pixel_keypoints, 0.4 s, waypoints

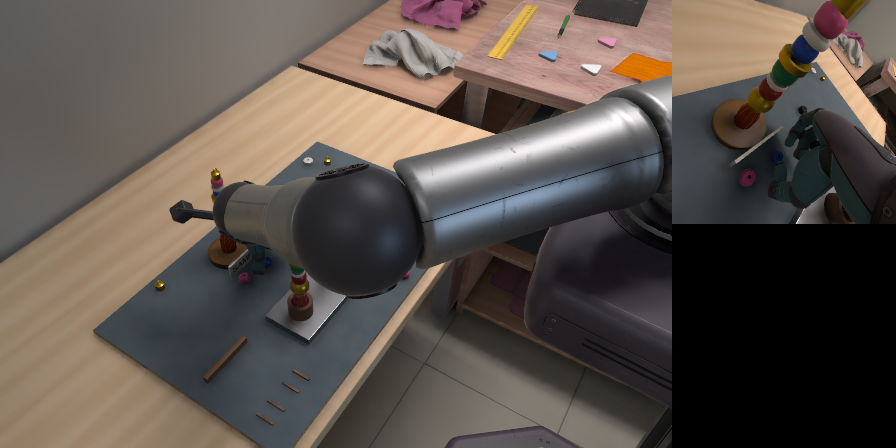R -116 57 999, 1 73 68, 16 -67 72, 15, tips 17 26 106, 17 68 107, 6 43 74, -10 40 66, -22 39 60. Base. Camera 1512, -1 -73 -68

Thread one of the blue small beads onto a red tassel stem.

R424476510429567508435542511t500500499i500500500m500500500r500500500l500500500 B500500500
